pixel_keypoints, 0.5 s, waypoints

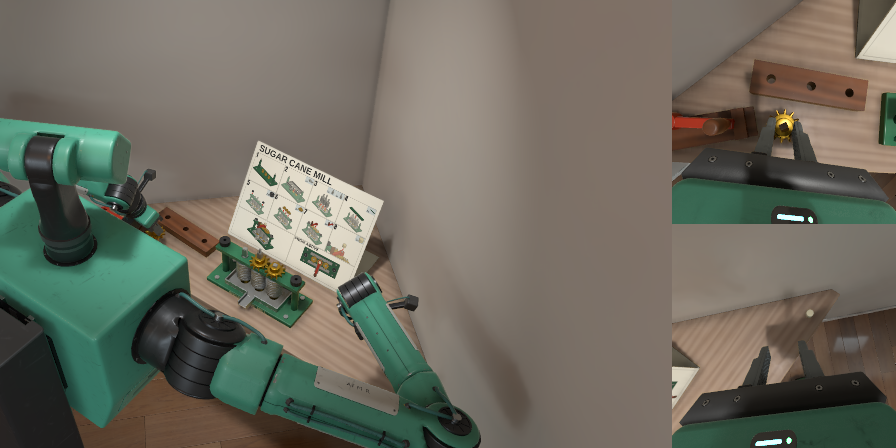R 116 268 1548, 33 61 72, 19 70 -68, 41. L -491 10 1893, 17 43 89, 80 47 -38, 25. Base. Camera 1443, 8 -70 -71

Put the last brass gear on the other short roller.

R535638500 L328458451349494455345488451 B500500500
